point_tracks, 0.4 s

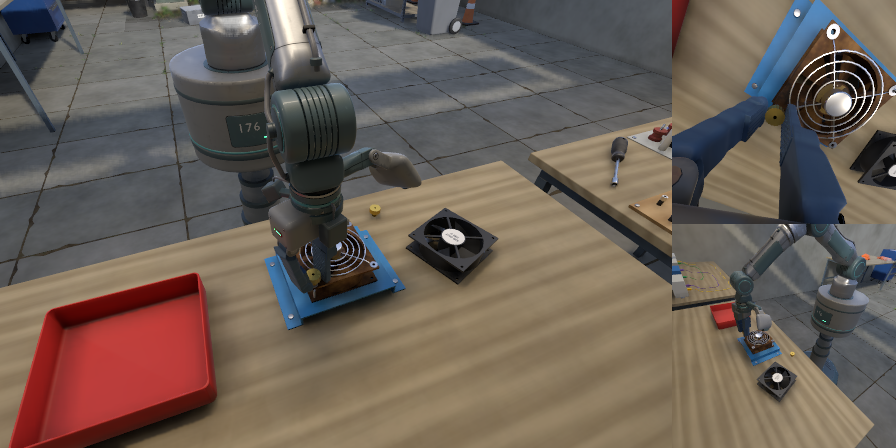R -26 75 537, -1 73 68, 76 -44 48, 22. Camera 503, 1 -73 -68
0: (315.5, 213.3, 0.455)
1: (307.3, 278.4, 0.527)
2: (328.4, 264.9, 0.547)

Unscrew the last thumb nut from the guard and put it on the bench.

0: (309.3, 211.5, 0.458)
1: (312.9, 274.1, 0.534)
2: (312.2, 264.1, 0.548)
